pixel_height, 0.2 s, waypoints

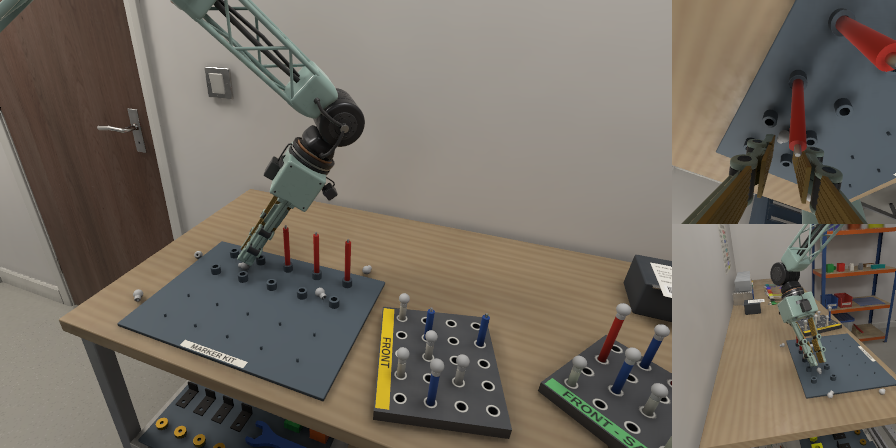R -180 485 764, -54 84 -2, 3 0 -100, 28. Base. Camera 547, 0 48 87, 100 -1 0

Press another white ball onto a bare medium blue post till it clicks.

R247252050500500500499 B500500500
